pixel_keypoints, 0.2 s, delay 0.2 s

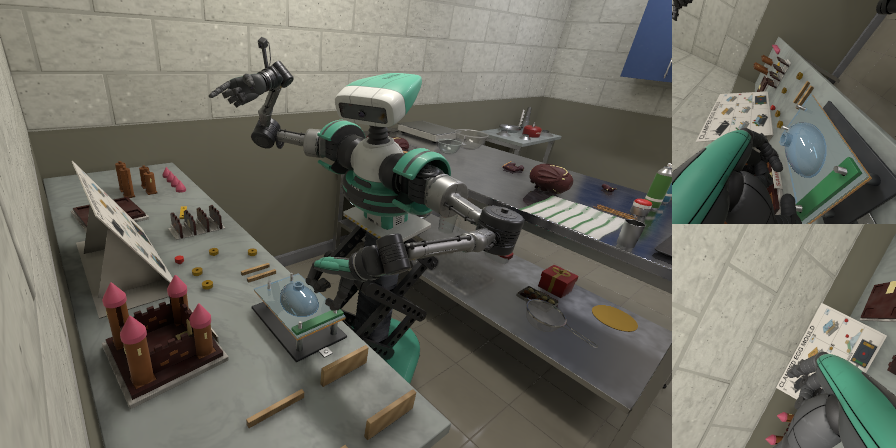R -287 -369 1063, -5 48 -88, -96 21 17, 72, tips 15 -12 123, 15 105 124, 6 43 74, -10 40 67, -21 39 61. L -35 166 851, -46 84 29, 60 53 -60, 16, tips 17 -26 107, 17 -69 108, 6 -44 74, -10 -40 66, -21 -39 60. Base. Camera 658, 7 -89 -45

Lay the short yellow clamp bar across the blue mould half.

R407288500407294502384303498t500515502i500478492m500500500r500500500l500500500 L508545500487618502480604498t500501500i500500500m500500500r500500500l500500499 B500500500
